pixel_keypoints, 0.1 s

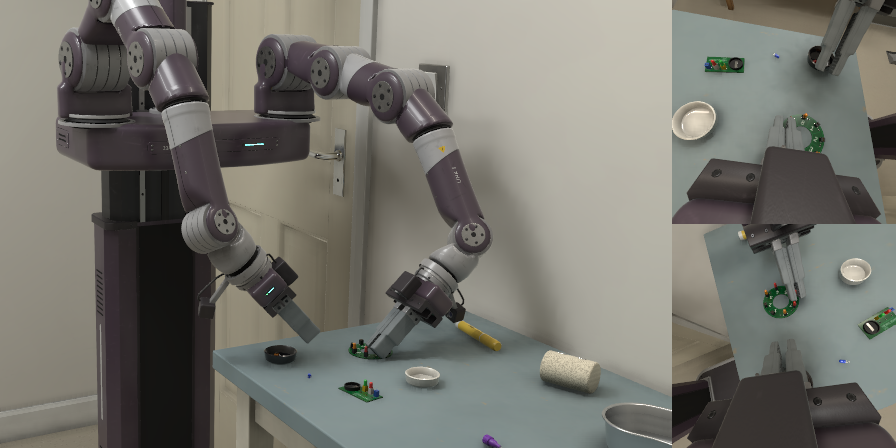R -45 161 1398, 61 70 38, 33 21 -92, 11. L 67 188 1408, -65 73 -19, -48 -20 86, 5. Camera 493, 4 -98 -21

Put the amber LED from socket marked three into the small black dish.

R452571519497645518504654518 L590597500538680499544687502
